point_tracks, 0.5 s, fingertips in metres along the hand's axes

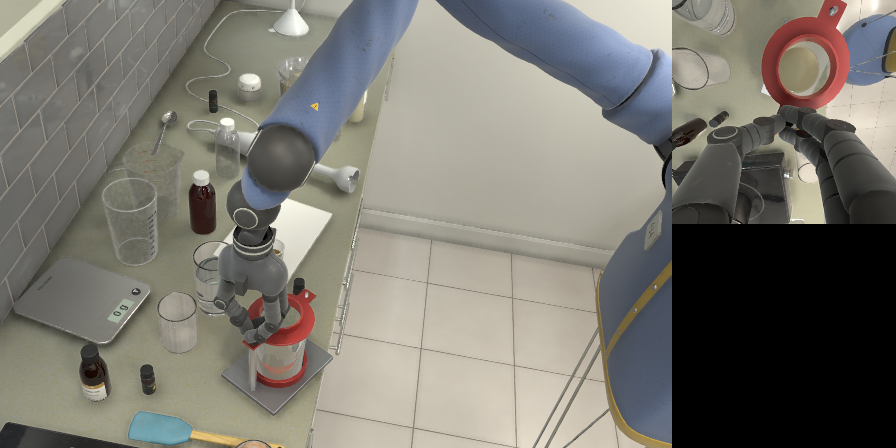R -139 169 1205, -8 75 65, 94 28 -20, 0, tips 0 -10 176, 15 3 176, -15 4 176. Base. Camera 2022, 8 -75 -66
0: (251.7, 273.8, 1.127)
1: (245.4, 323.5, 1.207)
2: (256.5, 327.2, 1.203)
3 thumb: (0.000, -0.010, 0.176)
4 index: (0.015, 0.003, 0.176)
5 middle: (-0.015, 0.004, 0.176)
base: (0.000, 0.000, 0.000)

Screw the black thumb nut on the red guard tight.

0: (251.6, 271.0, 1.122)
1: (245.6, 320.9, 1.203)
2: (256.7, 324.6, 1.199)
3 thumb: (0.000, -0.015, 0.176)
4 index: (0.015, 0.013, 0.178)
5 middle: (-0.015, 0.014, 0.178)
